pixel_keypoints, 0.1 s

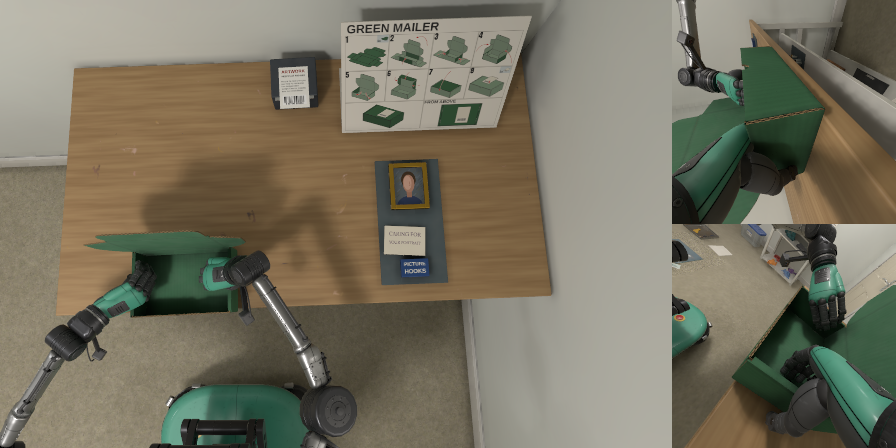R -270 148 1099, 5 17 98, -100 8 4, 57, tips 15 10 124, 20 82 125, 4 82 125, -12 83 121, -27 85 109. L -489 118 1086, -8 -70 71, -99 11 -1, 8, tips 21 -39 124, 21 -62 124, 4 -61 124, -12 -61 120, -27 -63 109. Base. Camera 1928, 0 -18 -98

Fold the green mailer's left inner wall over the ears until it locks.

R379583517412584514380588517t500500500i501501501m500505502r500500500l500500500 L297628520304569517312568517t497490496i500500500m500502500r500501500l500501500 B500500500
